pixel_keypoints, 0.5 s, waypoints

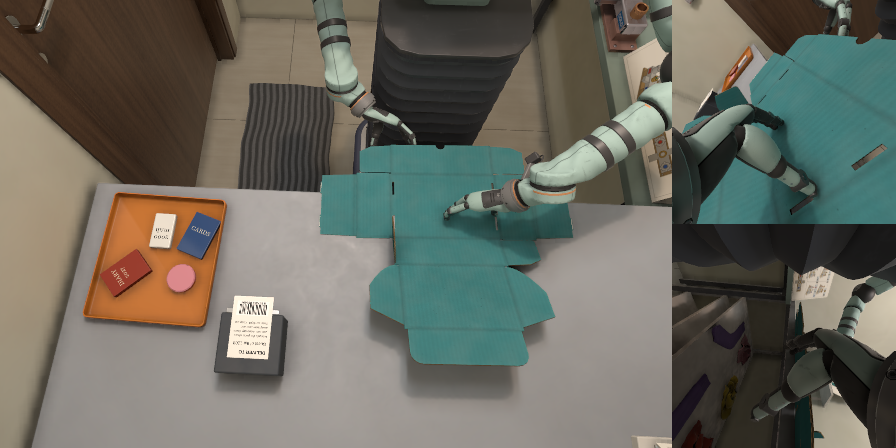R 135 -176 1086, 14 93 33, 96 -5 -29, 81, tips 13 -11 103, 18 90 104, 4 90 105. L 296 -24 976, 2 34 94, 100 -2 -1, 81, tips 13 11 103, 18 -89 104, 4 -93 104. Base. Camera 1779, -1 -33 -94

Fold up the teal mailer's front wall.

R559300416542379442585377442t500500500i500500500m500500500 L647451511654482508613485512t500500500i500500500m499515504 B500500500
